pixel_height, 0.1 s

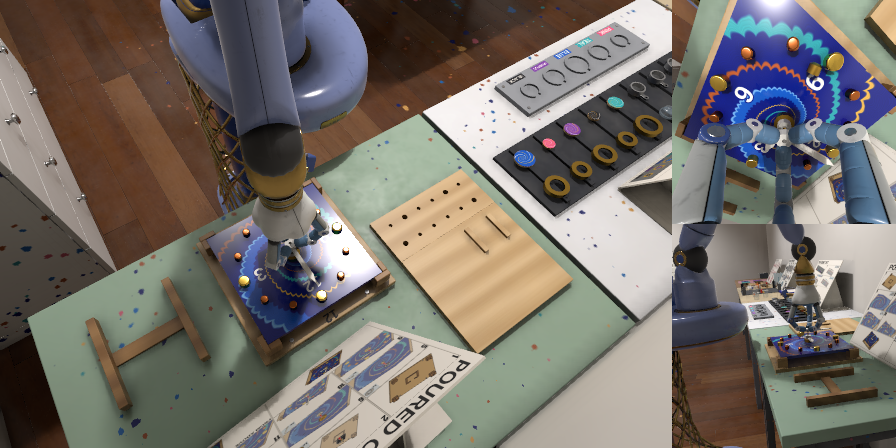R -69 638 331, 0 100 0, 63 0 -78, 12, tips 0 -14 131, 12 7 132, -13 7 132. Base. Camera 715, 1 86 50, 100 -1 0

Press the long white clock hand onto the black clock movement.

R290246069500500500488t500514490i481489484m519490483
